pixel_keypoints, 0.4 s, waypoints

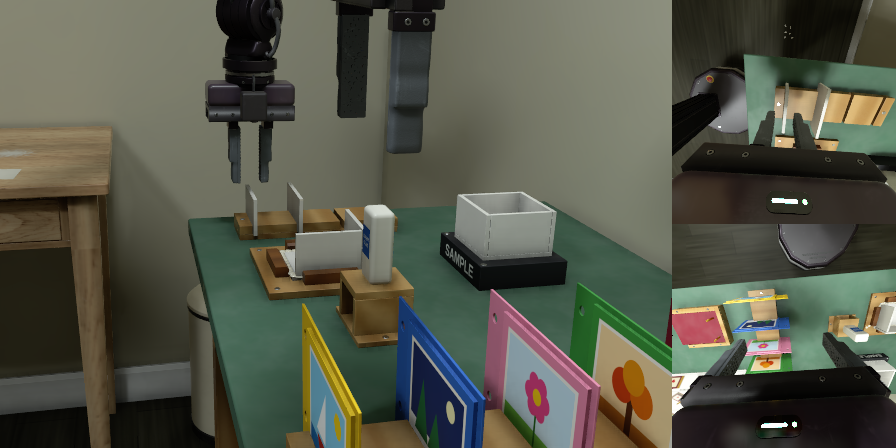R 27 -74 549, -3 95 31, -25 -30 92, 110. L -115 -68 1080, -3 95 30, 97 -4 24, 26. Base. Camera 355, 3 -95 -31

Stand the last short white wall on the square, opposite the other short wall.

R547101500571367500514314500 L415331511431462511397463511 B500500500
